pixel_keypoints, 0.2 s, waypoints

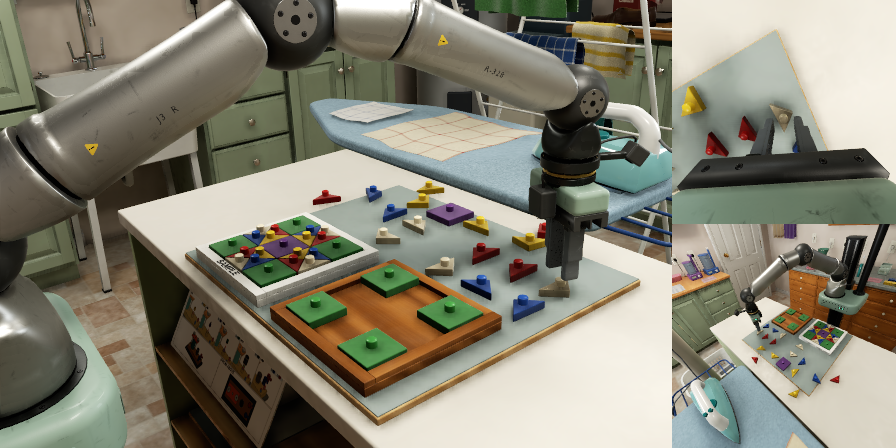R 299 53 875, 7 91 40, 23 37 -90, 28. Base. Camera 473, -7 -92 -40

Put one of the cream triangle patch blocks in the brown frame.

R729431500714547500733570500 B500500500
